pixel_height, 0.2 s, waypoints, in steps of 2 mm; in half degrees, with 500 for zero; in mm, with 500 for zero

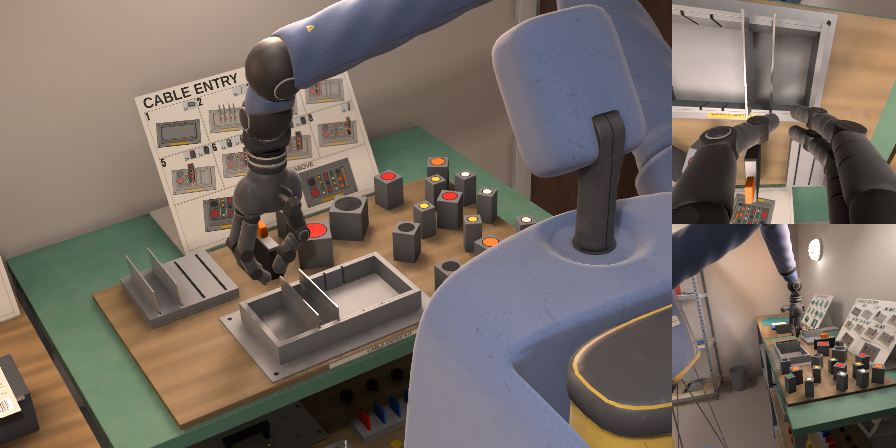R -171 983 1469, -7 100 -4, -86 -9 -51, 12, tips 0 -18 176, 15 17 178, -15 17 178. Camera 1972, -3 53 85, 100 7 0

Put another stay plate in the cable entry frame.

R241260495501501500501t500501499i500500500m500500500
